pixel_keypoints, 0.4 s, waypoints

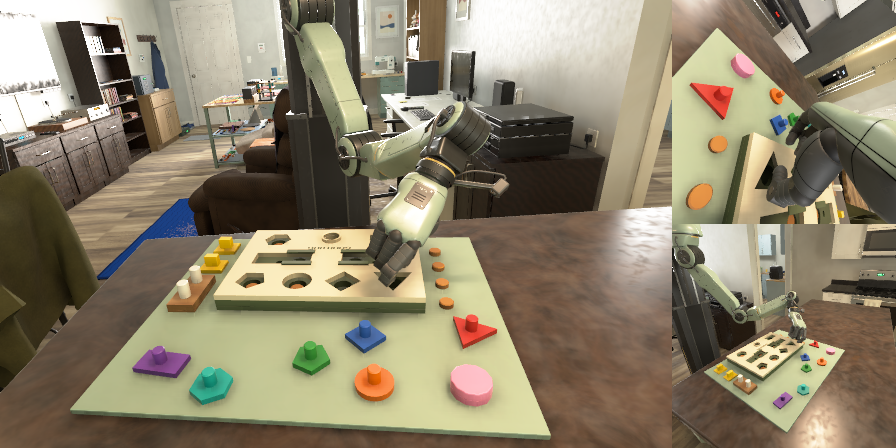R 97 83 674, -26 80 53, -51 35 -78, 25, tips 22 26 129, 22 87 131, 8 52 89, -14 48 80. Base. Camera 426, -7 -91 -41

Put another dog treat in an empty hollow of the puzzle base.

R633506484601576495590595491t500499500i500500499m500500500r500500500 B500500500
